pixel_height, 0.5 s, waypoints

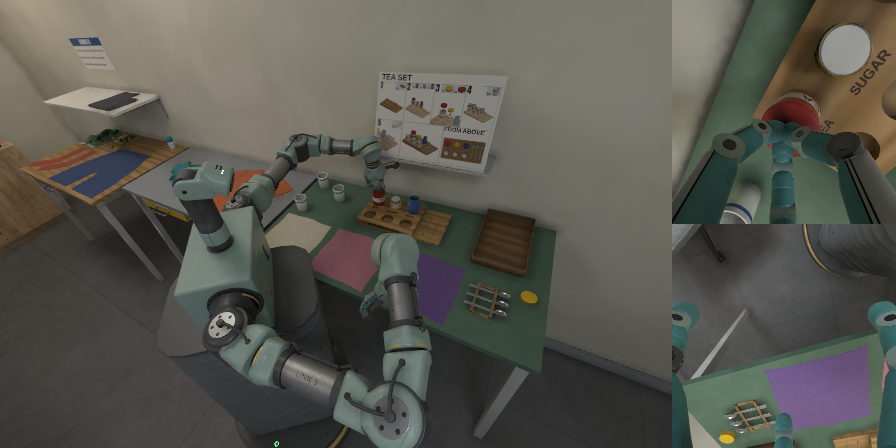R 62 695 415, 0 100 0, -19 0 98, 142, tips 0 -82 147, 71 41 147, -71 41 147. L 92 784 1101, 14 97 22, 49 12 -86, 0, tips 0 5 146, 6 -3 147, -4 -4 146. Base. Camera 892, -8 66 75, 99 13 0

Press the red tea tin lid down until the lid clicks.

R394315197 L378190095499500501550t500471478i462522460m536522461 B501500499
